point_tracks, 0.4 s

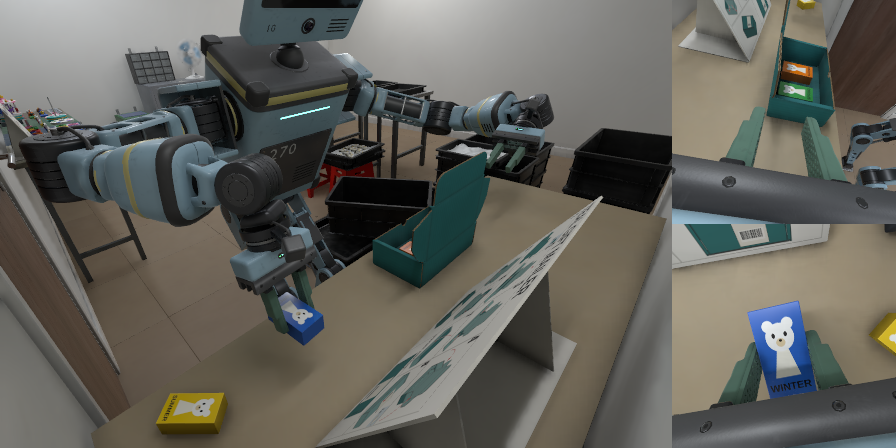R -63 137 502, 24 92 33, -67 40 -63, 43. L 411 -149 828, -62 73 -28, -69 -33 65, 38. Base. Camera 478, -5 -86 -50
0: (269.5, 242.2, 0.463)
1: (308.1, 301.6, 0.521)
2: (277.3, 325.1, 0.482)
10: (520.7, 132.4, 0.862)
11: (487.4, 161.3, 0.847)
12: (510.7, 166.2, 0.810)
base: (0.000, 0.000, 0.000)

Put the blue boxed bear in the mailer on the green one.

0: (327.4, 201.4, 0.542)
1: (354.8, 257.8, 0.598)
2: (332.2, 273.6, 0.562)
10: (521.0, 132.1, 0.862)
11: (487.6, 161.0, 0.847)
12: (511.0, 165.9, 0.809)
